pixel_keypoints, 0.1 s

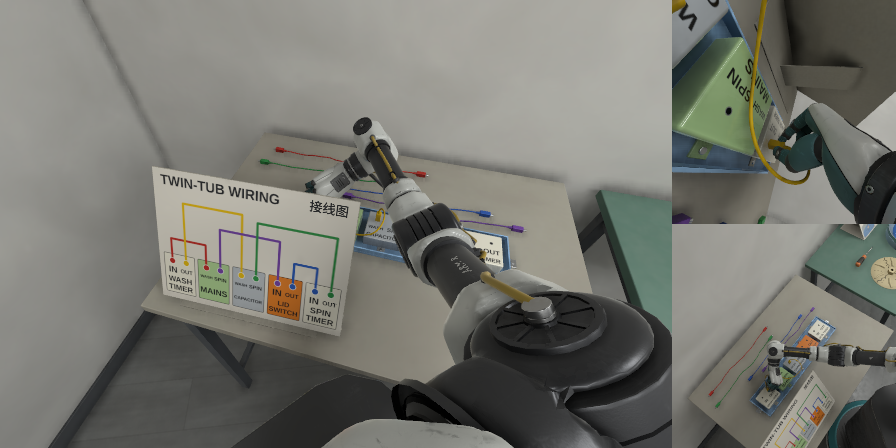R -66 -63 847, -64 14 75, -51 65 -56, 0, tips 17 37 123, 16 58 126, 7 45 63, -10 43 56, -22 42 51. Base. Camera 677, 0 -64 -77

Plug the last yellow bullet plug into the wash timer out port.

R504448501477458503471467498t500498500i500502500m500500500r500500501l500500500 B500500500
